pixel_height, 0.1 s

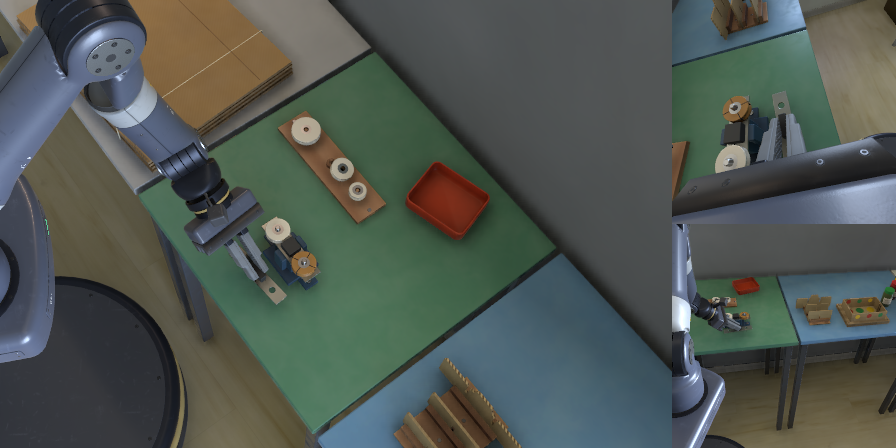R -60 1239 502, 50 67 -55, -73 -1 -68, 9. Base. Camera 1292, 5 90 42, 100 -5 0

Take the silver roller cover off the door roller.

R252274028500510500491
